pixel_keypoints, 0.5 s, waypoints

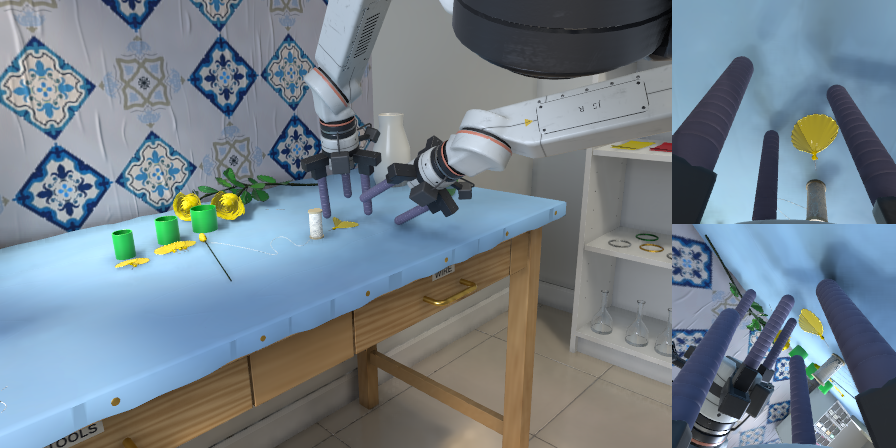R 92 -47 984, -54 32 78, 56 83 5, 79. L 23 -38 1047, 11 82 56, 85 22 -49, 76. Camera 296, -5 -96 -29

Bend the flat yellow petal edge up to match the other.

R592423500 L516391495545480494500465497
